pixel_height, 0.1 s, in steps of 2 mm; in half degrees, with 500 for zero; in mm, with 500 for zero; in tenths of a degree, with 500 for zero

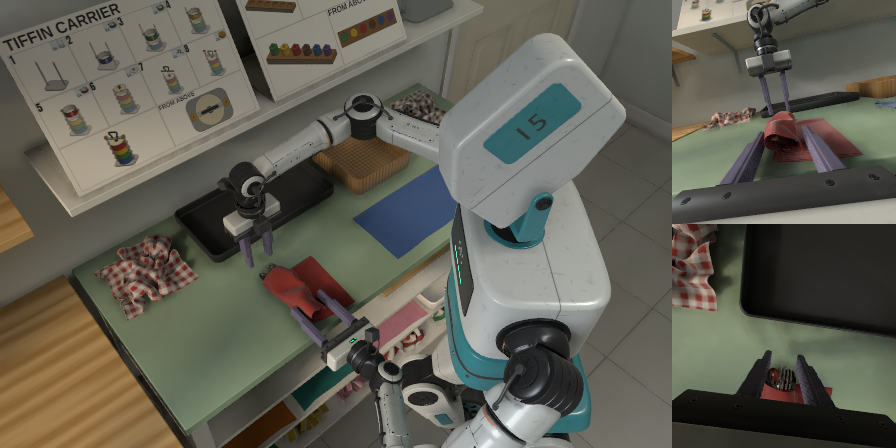R -186 1126 920, 1 100 0, 76 -1 66, 46. L -58 1145 789, -66 2 75, 75 5 65, 68. Base. Camera 1942, 0 74 67, 100 0 0

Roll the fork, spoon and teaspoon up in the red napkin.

R257258401500500500497 L308303398499500500500 B500500500
